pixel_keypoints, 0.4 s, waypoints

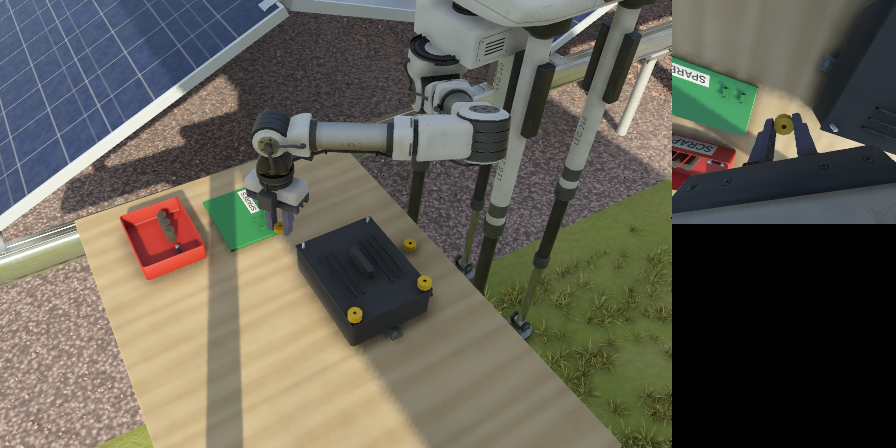R -110 4 1184, 0 71 70, 89 32 -33, 24. Base. Camera 914, 0 -71 -70

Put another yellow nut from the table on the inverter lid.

R445410461440487453457479475 B500500500
